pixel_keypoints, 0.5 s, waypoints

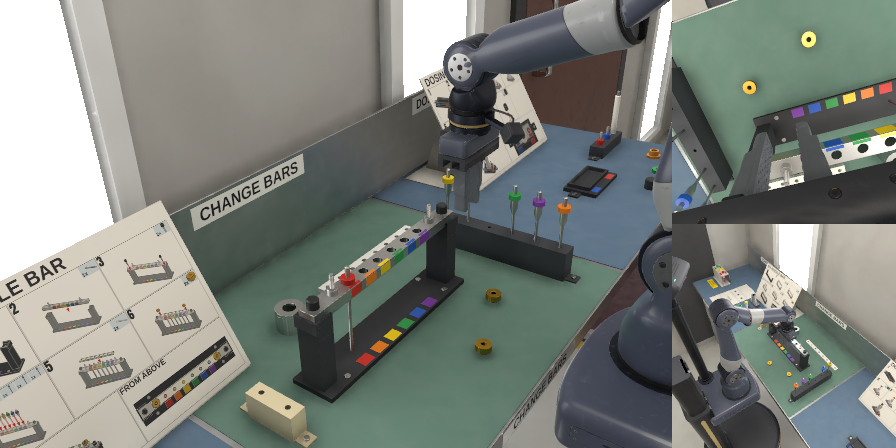R 211 -40 1079, 5 88 47, -62 40 -67, 27. Base. Camera 712, -6 -88 -47

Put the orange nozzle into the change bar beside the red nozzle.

R723332579721423574711437577
